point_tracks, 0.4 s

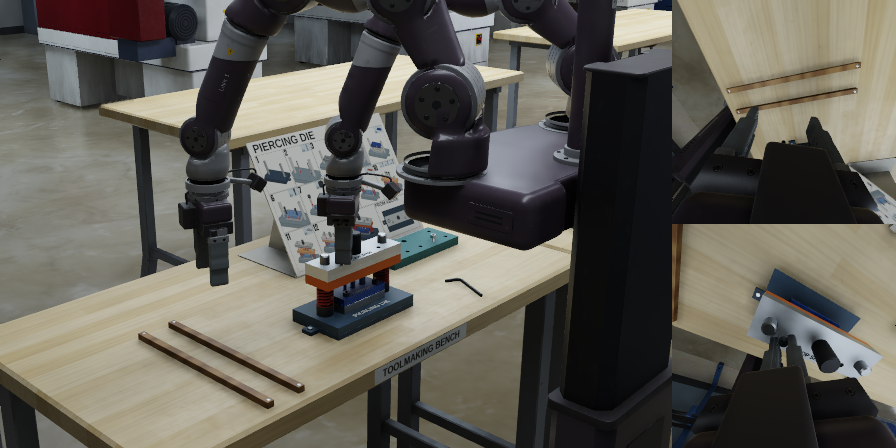R 14 57 1651, 1 94 33, 11 -33 94, 12. L -201 73 1467, 0 94 33, -41 -31 86, 70. Base. Camera 736, 0 -94 -33
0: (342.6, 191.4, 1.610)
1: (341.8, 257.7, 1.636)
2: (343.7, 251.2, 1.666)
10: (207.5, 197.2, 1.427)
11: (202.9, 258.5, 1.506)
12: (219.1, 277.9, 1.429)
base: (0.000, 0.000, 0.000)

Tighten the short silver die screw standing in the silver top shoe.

0: (341.2, 192.0, 1.606)
1: (336.7, 256.4, 1.641)
2: (345.8, 254.1, 1.652)
